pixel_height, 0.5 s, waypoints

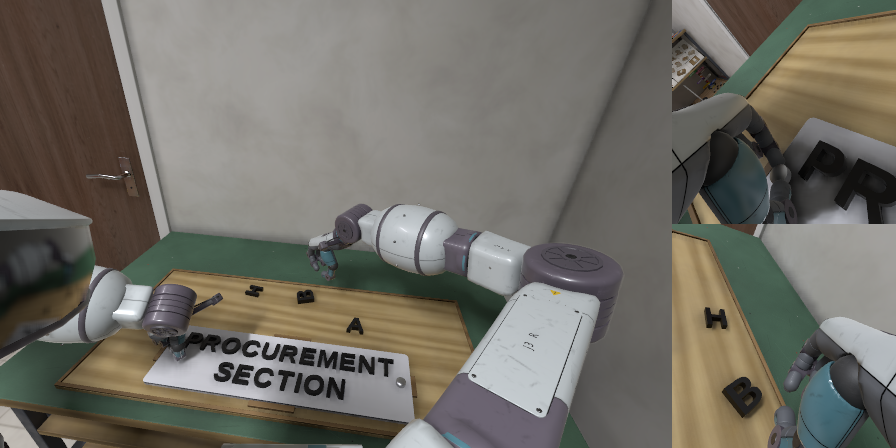R -18 569 771, -1 100 0, -58 0 81, 9, tips 24 37 134, 26 79 136, 9 54 93. L -388 667 548, 0 100 0, 80 0 -60, 5, tips 22 -40 133, 26 -77 135, 9 -56 78. Base. Camera 689, 2 46 89, 100 -5 0

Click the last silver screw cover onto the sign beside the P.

R321273120500500499501t500499500i500500500m500500500 L173351019500502500495t503485494i503515493m500500500 B500499500
